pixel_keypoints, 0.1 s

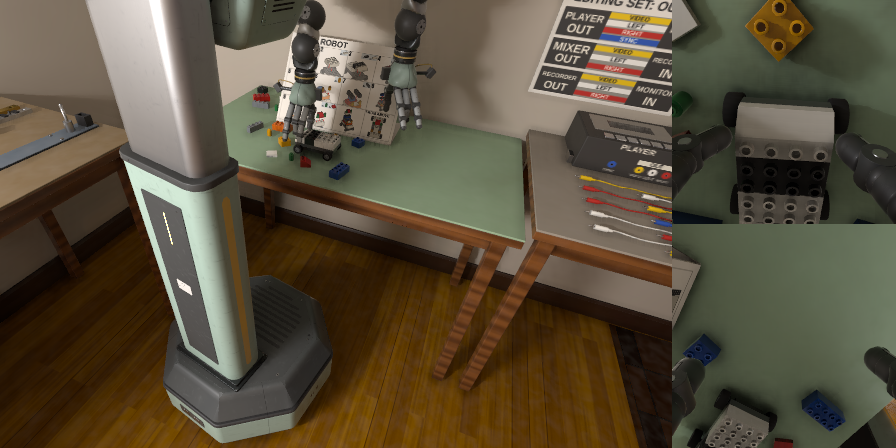R 168 -314 1058, -6 77 63, 30 62 -73, 100, tips 0 -59 145, 23 103 129, 0 58 147, -23 103 129. L -99 -293 1143, -7 79 60, 37 -54 75, 65, tips 0 42 145, 23 -79 145, 0 -40 146, -23 -79 145. Base. Camera 1299, 7 -78 -63

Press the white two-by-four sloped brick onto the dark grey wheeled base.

R565271500548323503567350497t500500500i500500500m500500500r500500500 L454286503463338509444354496t500513500i500487492m500487500r500483490 B500500500
